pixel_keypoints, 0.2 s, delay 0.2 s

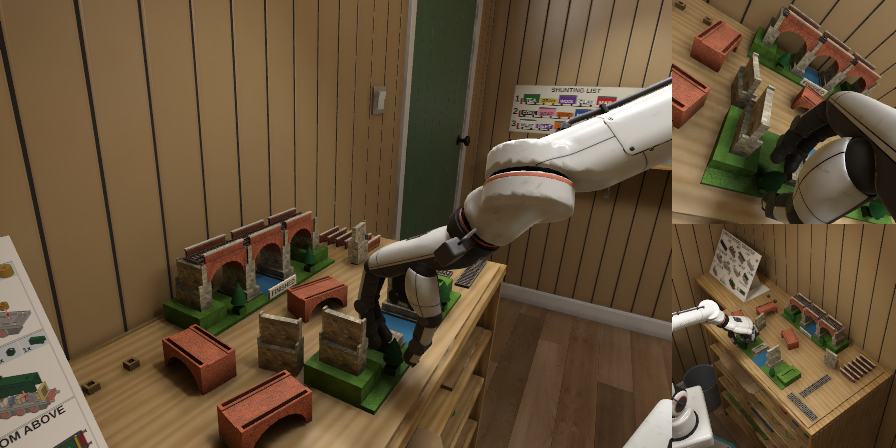R 85 169 608, -4 94 33, -68 -27 68, 36, tips 21 38 177, 34 95 179, 9 95 178, -14 58 93, -31 56 84. Base. Camera 417, 2 -95 -32

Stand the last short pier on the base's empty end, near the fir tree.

R568521479578654477543628483t500500500i500500500m500500500r500500499l501499501 B500500500
